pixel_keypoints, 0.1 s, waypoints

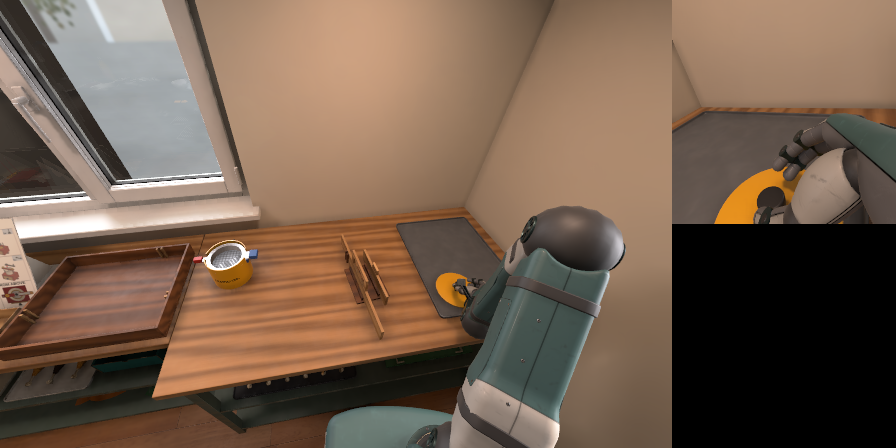R 428 204 834, -16 -5 99, 98 -14 15, 38, tips 15 21 124, 24 74 125, 7 74 125. Base. Head 4 42. Camera 769, 0 -74 -67

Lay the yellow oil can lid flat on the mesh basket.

R648609526616593523628590521t499505500i500494500m500494500 B500500500 E498500
